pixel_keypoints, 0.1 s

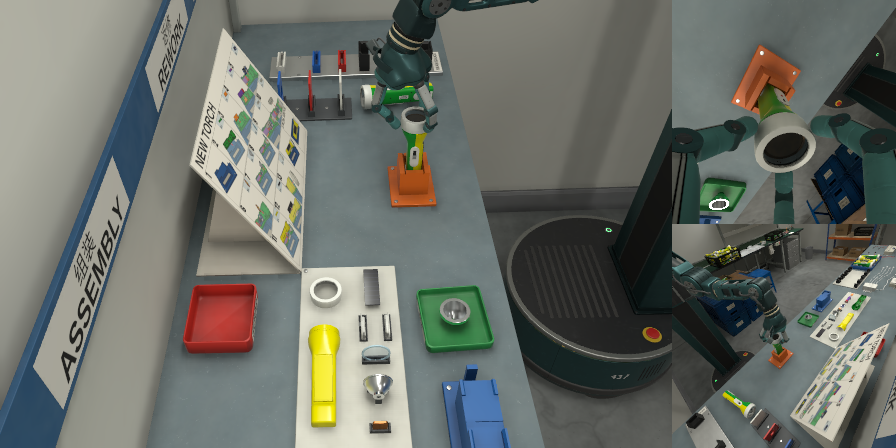R 148 -199 1168, 28 67 69, 96 -22 -18, 57, tips 0 -36 152, 32 19 153, -32 18 152. Base. Camera 878, -3 -70 -72

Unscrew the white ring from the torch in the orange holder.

R565253509556339512600339488t500495501i505503500m495503500 B500500500
